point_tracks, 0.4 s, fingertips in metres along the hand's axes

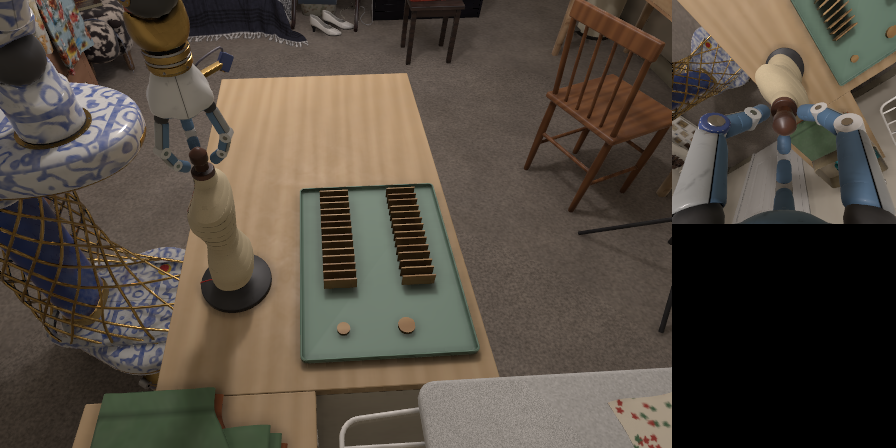R -215 -109 693, 0 66 75, 41 69 -60, 37, tips 0 -27 146, 23 13 147, -23 14 146. Base. Camera 803, 0 -66 -75
0: (175.9, 84.3, 0.603)
1: (192.8, 142.4, 0.711)
2: (201.0, 164.2, 0.676)
3 thumb: (0.000, -0.027, 0.146)
4 index: (0.023, 0.013, 0.147)
5 middle: (-0.023, 0.014, 0.146)
base: (0.000, 0.000, 0.000)

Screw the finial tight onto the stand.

0: (176.9, 84.1, 0.604)
1: (180.3, 150.2, 0.698)
2: (214.2, 156.2, 0.689)
3 thumb: (0.000, -0.026, 0.146)
5 middle: (-0.023, 0.013, 0.147)
